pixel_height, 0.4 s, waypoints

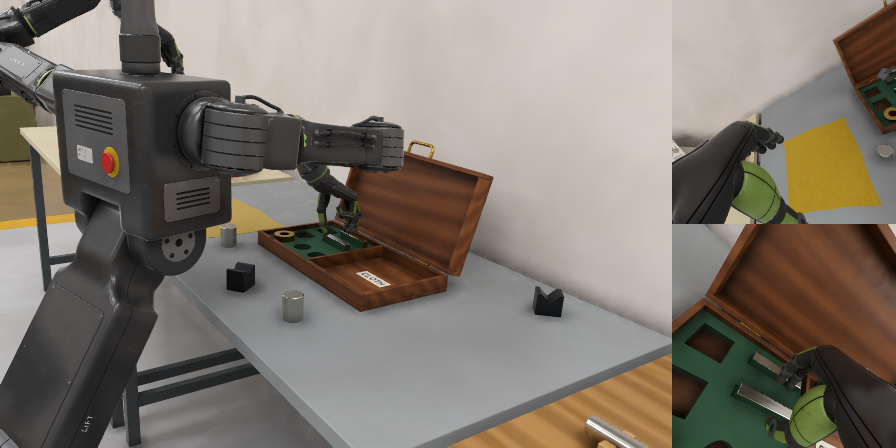R 21 453 1441, 3 100 -8, 89 1 45, 40, tips 15 20 124, 24 75 125, 7 74 125, -10 41 65, -21 40 59. L -416 118 1551, 0 100 0, -67 0 -74, 96, tips 15 12 123, 21 -106 124, 4 -106 125, -13 -107 122, -28 -104 102. Base. Camera 522, 1 29 96, 100 -4 0

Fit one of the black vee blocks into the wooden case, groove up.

R385233095502520500527t500486500i500513500m500513500r500500500l500500500 L158072405500500500500
